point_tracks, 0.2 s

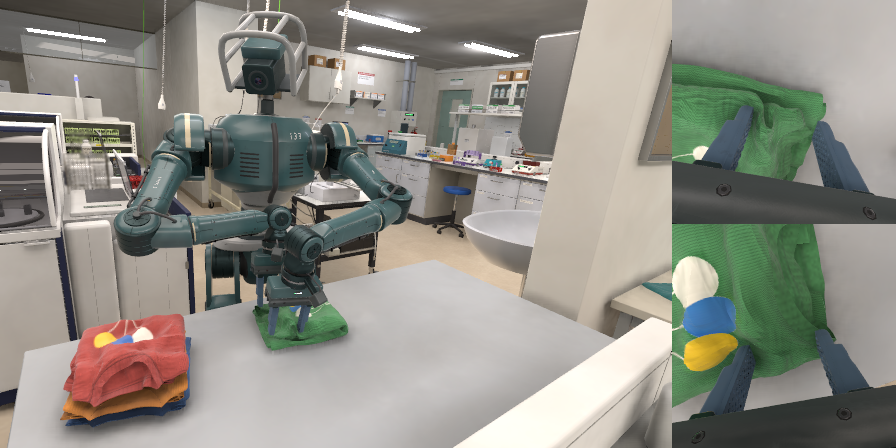R -157 191 938, -6 99 10, -91 -1 -42, 56. L -109 226 822, -22 90 38, -90 -4 -43, 56. Base. Camera 1292, 6 -96 -27
0: (274.5, 252.1, 0.927)
1: (287.1, 298.1, 0.954)
2: (257.3, 300.4, 0.922)
10: (295.0, 279.9, 0.777)
11: (268.7, 327.3, 0.806)
12: (301.7, 324.5, 0.838)
base: (0.000, 0.000, 0.000)

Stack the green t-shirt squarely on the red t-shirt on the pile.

0: (269.8, 252.5, 0.921)
1: (284.1, 298.2, 0.950)
2: (254.0, 301.4, 0.919)
10: (290.1, 280.4, 0.772)
11: (266.1, 328.4, 0.804)
12: (299.4, 324.2, 0.835)
